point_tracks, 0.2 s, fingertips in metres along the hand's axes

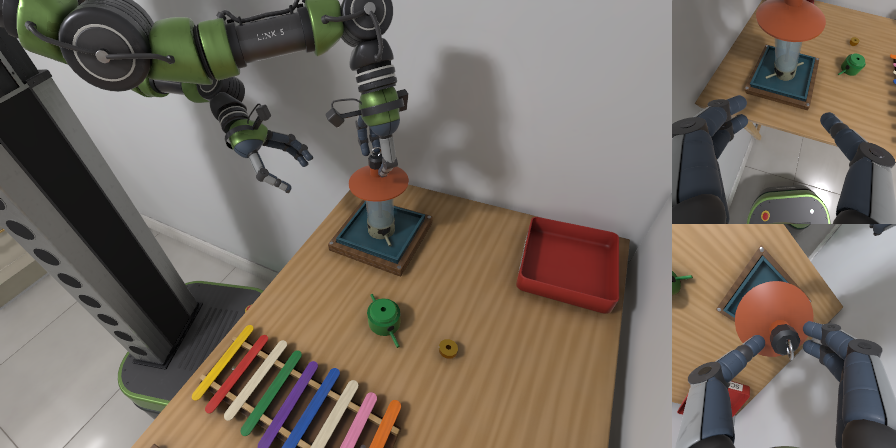R 76 -121 697, 6 55 83, -31 -78 54, 42, tips 0 -30 145, 12 29 146, -12 29 147. L -87 -111 796, 80 57 19, -33 68 -66, 82, tips 0 50 145, 12 -49 147, -12 -49 147. Base. Camera 606, -13 -72 -68
0: (378.3, 104.2, 0.597)
1: (382.6, 169.0, 0.680)
2: (370.2, 146.0, 0.713)
3 thumb: (0.000, -0.030, 0.145)
4 index: (0.012, 0.029, 0.146)
5 middle: (-0.012, 0.029, 0.147)
10: (245.4, 135.0, 0.773)
11: (283.4, 185.1, 0.762)
12: (303.0, 156.6, 0.829)
13 thumb: (0.000, 0.050, 0.145)
14 index: (0.012, -0.049, 0.147)
15 middle: (-0.012, -0.049, 0.147)
base: (0.000, 0.000, 0.000)

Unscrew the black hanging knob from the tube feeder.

0: (366.3, 105.3, 0.599)
1: (371.2, 170.2, 0.682)
2: (380.2, 145.1, 0.711)
4 index: (0.012, 0.030, 0.146)
5 middle: (-0.012, 0.029, 0.146)
